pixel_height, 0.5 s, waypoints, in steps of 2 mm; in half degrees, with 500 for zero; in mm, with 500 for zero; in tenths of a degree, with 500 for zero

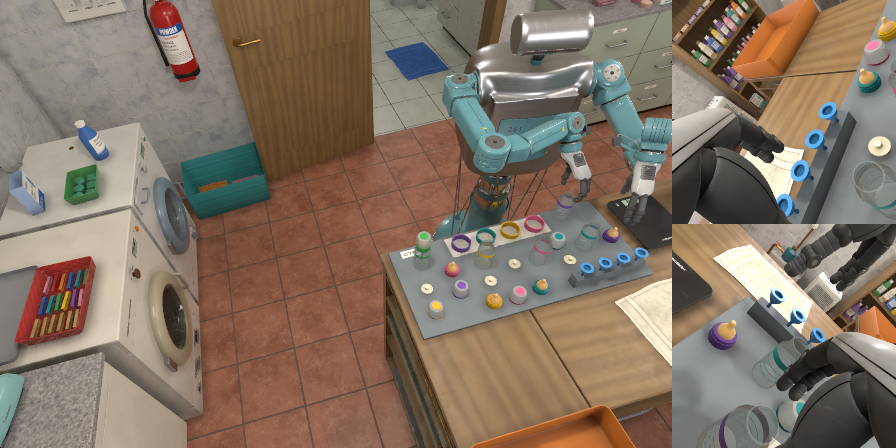R 683 1058 976, 0 100 0, 24 0 -97, 63, tips 15 8 125, 21 85 126, 4 86 125. L 770 992 837, 0 100 0, 27 0 96, 96, tips 15 12 123, 21 -106 124, 4 -106 125. Base. Camera 2063, -7 76 64, 100 9 0

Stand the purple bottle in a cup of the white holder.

R567196483500500500498t500501499i500499499m500497500 L626204535
